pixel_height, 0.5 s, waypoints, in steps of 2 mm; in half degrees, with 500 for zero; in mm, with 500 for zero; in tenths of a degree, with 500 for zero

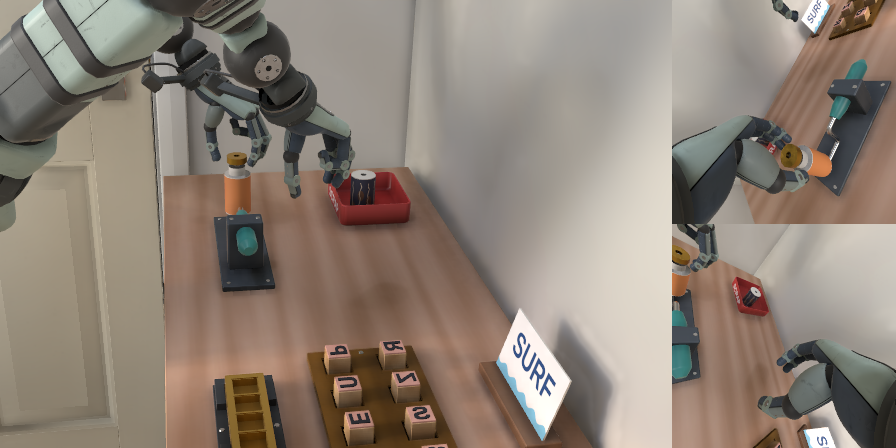R -12 422 1000, 0 100 0, 73 0 68, 45, tips 13 10 104, 20 68 105, 5 68 105, -9 33 56. L -132 477 1222, -1 100 0, -99 -1 15, 41, tips 13 -13 104, 20 -66 105, 5 -66 105, -8 -34 55. Base. Camera 1415, 1 43 90, 100 -3 0

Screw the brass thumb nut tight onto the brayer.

R314182496500500500499t500500500i500499500m500499500r500500500 L236154470500377500496t500497500i500503500m500503500r500500500 B500500500
